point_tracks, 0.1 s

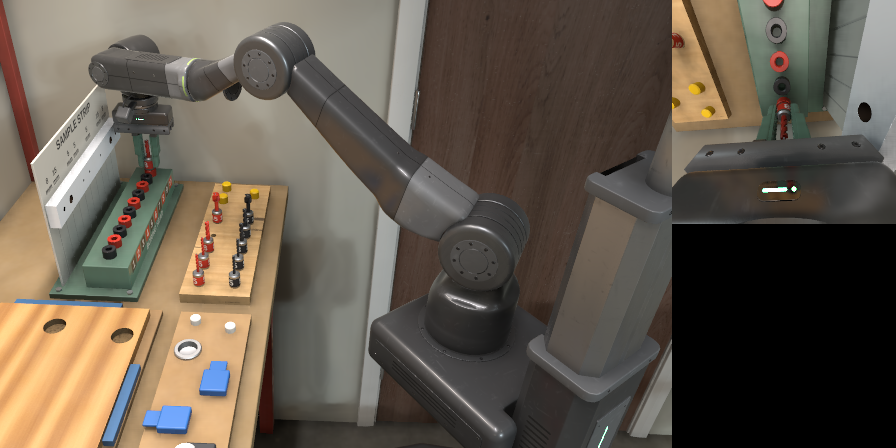R -396 -135 1348, -5 82 57, -100 -5 -2, 19. Camera 1615, 5 -82 -56
0: (140.9, 106.8, 1.279)
1: (157.2, 159.7, 1.348)
2: (138.8, 158.8, 1.347)

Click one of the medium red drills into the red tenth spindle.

0: (140.9, 105.4, 1.279)
1: (161.3, 158.5, 1.347)
2: (134.9, 157.3, 1.346)
